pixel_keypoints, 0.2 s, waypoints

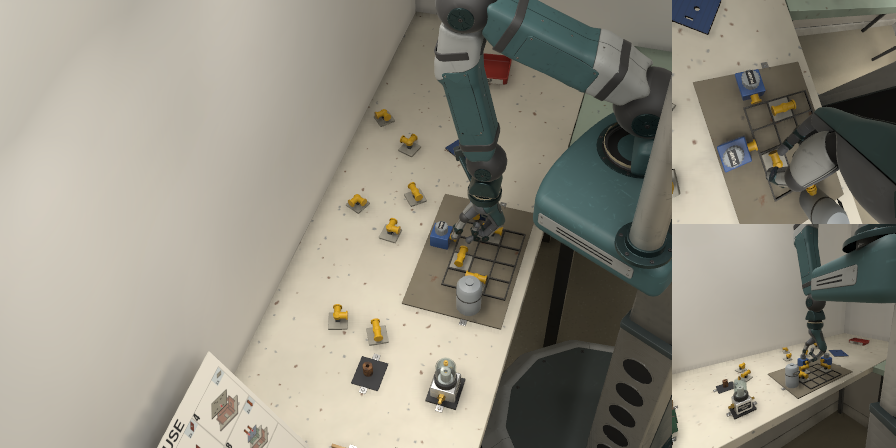R 265 25 1823, -52 60 60, 84 25 48, 10, tips 15 28 125, 16 65 125, 7 42 72. Base. Camera 2315, -9 -63 -77

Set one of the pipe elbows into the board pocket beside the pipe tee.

R653427508609475509623482510t500500500i500500500m500500500 B500500500
